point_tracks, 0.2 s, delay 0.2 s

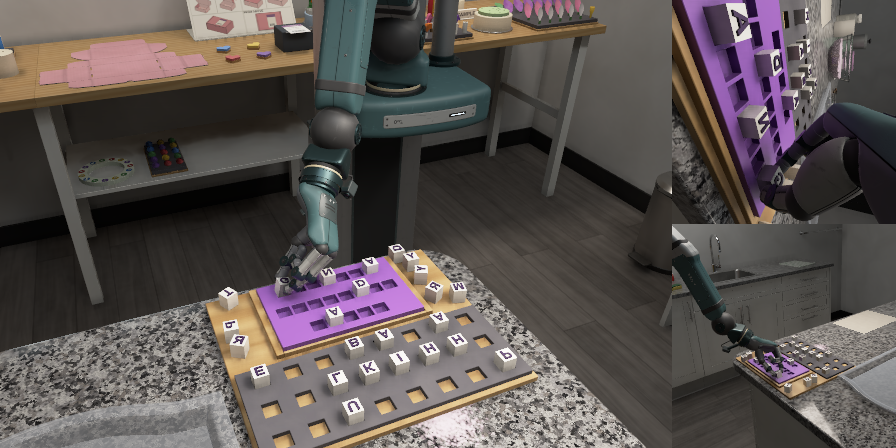R -72 81 836, -61 77 19, 39 50 -77, 6, tips 15 32 124, 15 63 126, 7 44 69. Base. Camera 561, 0 -84 -54
0: (335.9, 214.8, 0.813)
1: (282.7, 273.4, 0.846)
2: (288.6, 283.8, 0.826)
3: (0.015, 0.032, 0.124)
4: (0.015, 0.063, 0.126)
5: (0.007, 0.044, 0.069)
base: (0.000, 0.000, 0.000)

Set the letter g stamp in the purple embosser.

0: (332.0, 217.4, 0.800)
1: (282.2, 276.5, 0.842)
2: (286.5, 285.3, 0.827)
3: (0.015, 0.036, 0.123)
4: (0.016, 0.058, 0.125)
